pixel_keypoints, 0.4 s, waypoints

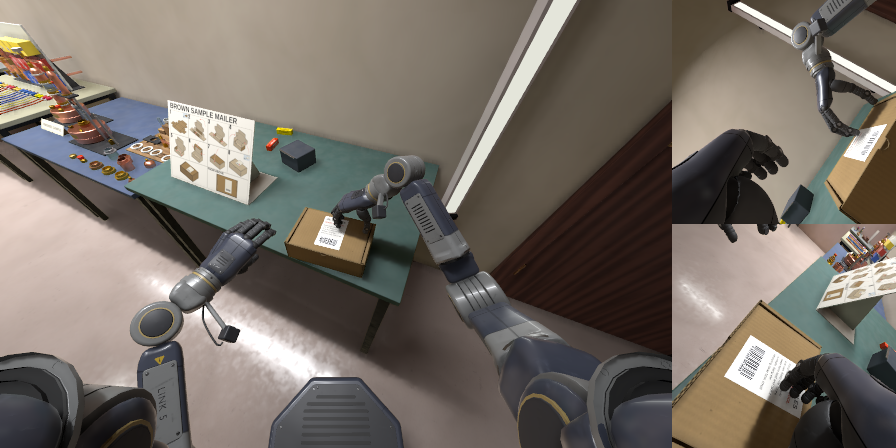R 47 8 660, 5 67 74, -93 -24 27, 65, tips 15 7 124, 21 87 125, 4 87 126, -13 87 121, -27 88 110. L -179 50 543, 19 -16 97, -54 80 24, 65, tips 15 -7 124, 21 -87 125, 4 -87 125, -12 -87 122, -27 -89 109. Base. Head 0 49. Camera 1382, 0 -66 -75

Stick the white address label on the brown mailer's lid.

R516462516529513514502503513t500501500i500500500m500500500l500502500 L394553500t500500500i500500500m500500500r500500500l500500500 B500500500 E499500
